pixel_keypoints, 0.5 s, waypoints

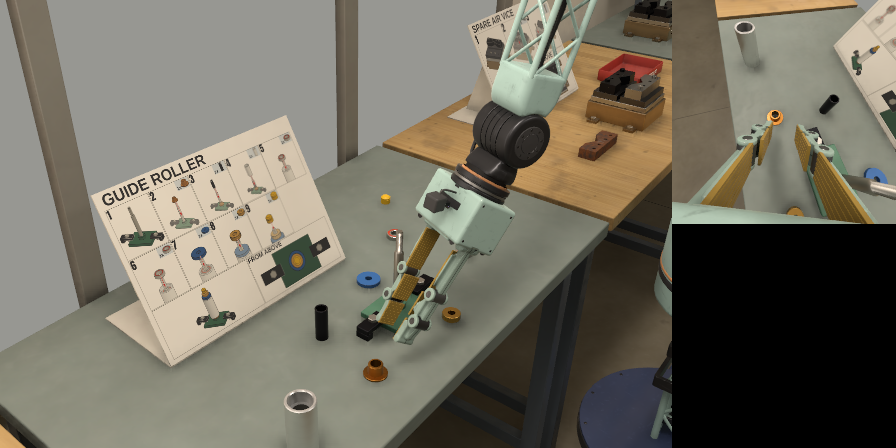R 102 153 1184, -47 85 24, -44 -46 77, 44. Camera 816, -1 -86 -52

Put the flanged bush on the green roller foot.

R583578481555692481536656482
